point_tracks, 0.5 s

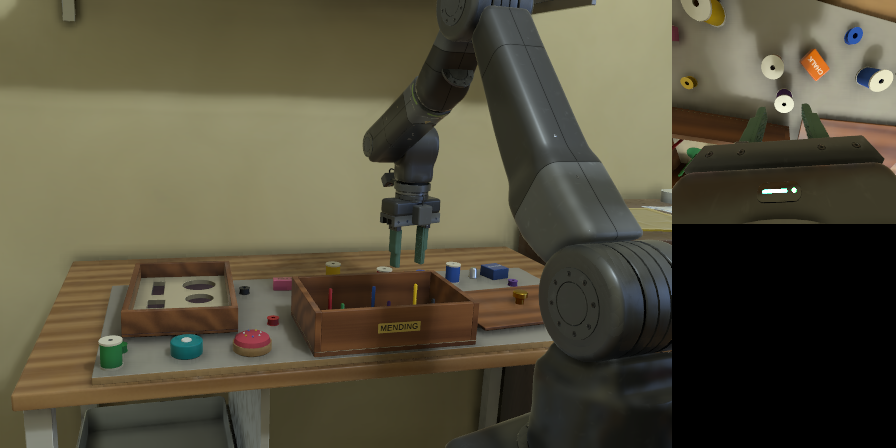R 140 69 1235, -4 97 22, 85 -8 52, 50. Base. Camera 421, 4 -97 -22
0: (410.6, 197.7, 1.208)
1: (392.1, 260.0, 1.216)
2: (420.3, 256.1, 1.253)
base: (0.000, 0.000, 0.000)

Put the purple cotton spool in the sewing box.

0: (409.1, 219.7, 1.219)
1: (390.8, 281.3, 1.227)
2: (418.8, 276.8, 1.263)
